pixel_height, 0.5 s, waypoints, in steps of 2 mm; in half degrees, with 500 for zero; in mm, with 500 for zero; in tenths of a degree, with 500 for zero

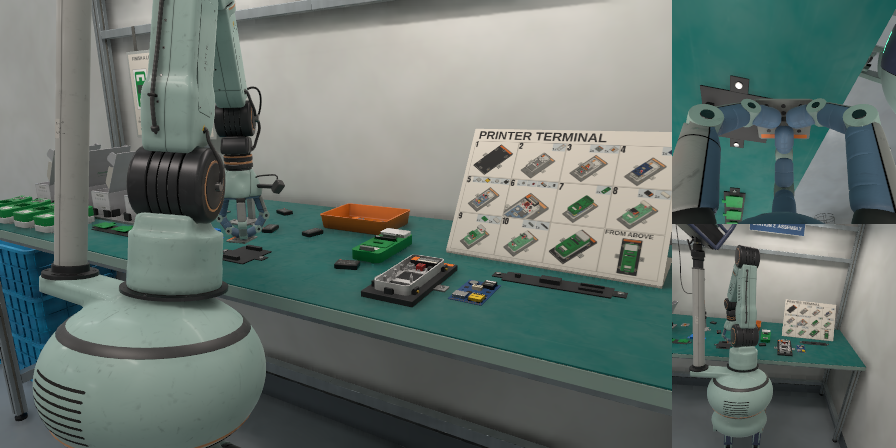R -209 306 1078, -1 100 -1, -77 -1 -63, 7, tips 0 -12 132, 10 5 132, -9 5 132. Base. Camera 1172, -1 25 97, 100 4 0

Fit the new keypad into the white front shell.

R299243434490581500493t500504498i494497496m508496494 B500500500
